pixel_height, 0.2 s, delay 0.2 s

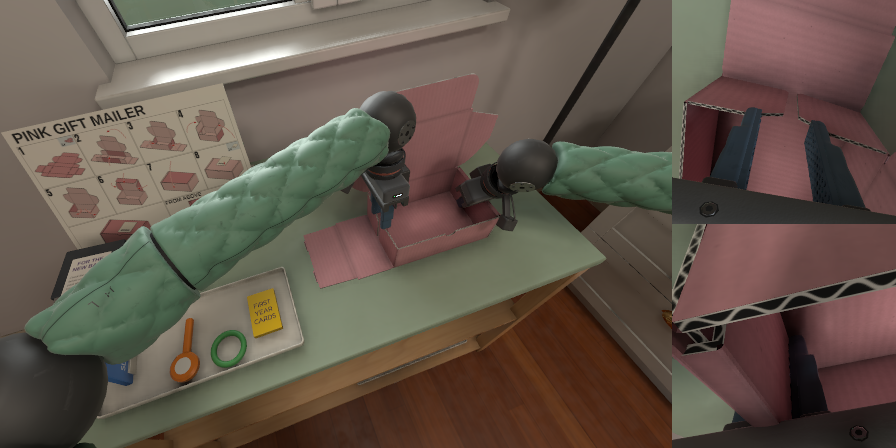R 275 556 468, -12 90 41, -95 0 -30, 9. L 63 481 375, 2 100 -6, -33 7 94, 34. Base. Camera 579, -5 80 60, 100 6 0

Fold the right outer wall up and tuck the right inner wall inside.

R462203009503500501497 L356219104502446502481 B500500500
